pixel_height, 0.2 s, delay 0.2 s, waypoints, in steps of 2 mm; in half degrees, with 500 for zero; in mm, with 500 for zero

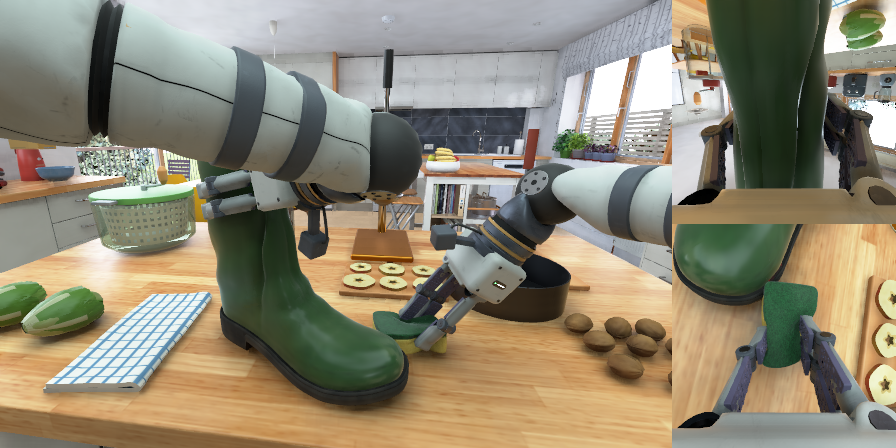R 122 255 394, -52 84 16, -6 -23 97, 35. L -125 74 421, -70 25 67, -69 2 -72, 83. Camera 1188, 0 26 96, 100 0 0

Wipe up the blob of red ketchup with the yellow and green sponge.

R407320465499499500496 L242197555498501501490
